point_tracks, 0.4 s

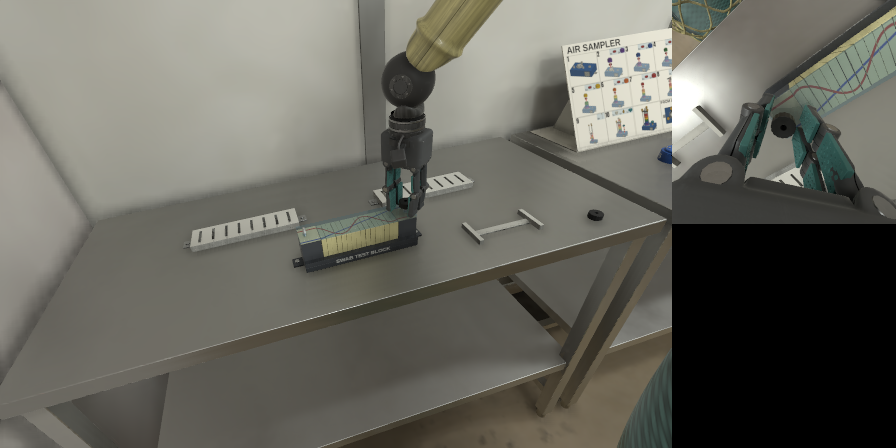R 140 -47 682, 10 82 57, -79 -28 54, 35. Base. Camera 457, -10 -82 -57
0: (405.4, 143.7, 0.613)
1: (416.6, 203.4, 0.667)
2: (392.2, 196.8, 0.696)
base: (0.000, 0.000, 0.000)

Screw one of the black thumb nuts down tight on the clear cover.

0: (406.8, 143.0, 0.612)
1: (417.8, 196.8, 0.684)
2: (392.4, 202.0, 0.677)
